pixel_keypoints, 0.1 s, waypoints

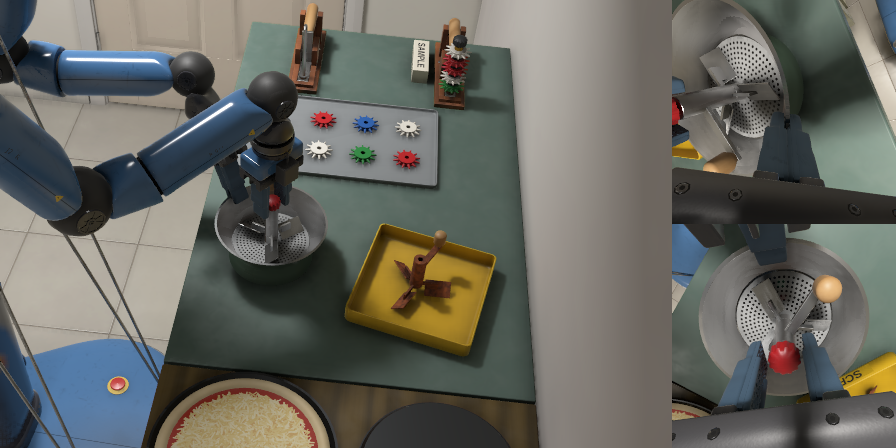R -107 -36 1523, -6 68 73, 70 -49 52, 36. L -172 -52 1602, 29 87 39, -63 -13 77, 3. Base. Camera 1217, 6 -68 -73

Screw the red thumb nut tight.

R437385500433486495438448504 L378361499399453500404455502 B500500500
